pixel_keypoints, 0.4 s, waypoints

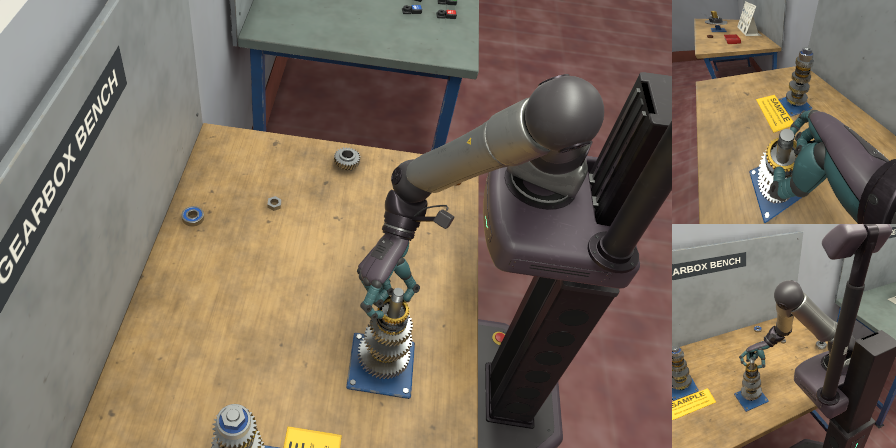R 107 157 1223, 25 87 42, -80 43 -42, 32, tips 15 15 108, 16 79 109, 6 45 63, -10 42 56, -22 42 51. Base. Camera 1236, 6 -65 -76

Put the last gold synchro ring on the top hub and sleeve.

R543548507564624505549638510t501505500i501494499m500500500r499501500l501499501
